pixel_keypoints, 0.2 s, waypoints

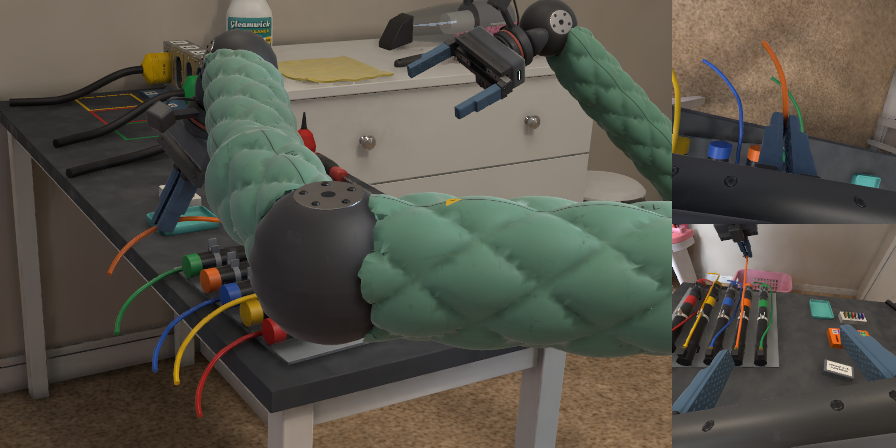R 153 -201 1529, -84 49 -26, -53 -58 62, 110. L -207 -7 1250, -46 84 30, -52 -53 67, 4. Camera 553, 3 -94 -35

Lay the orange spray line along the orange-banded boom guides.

R664244500627331500576265500 L372370494327491493334503495
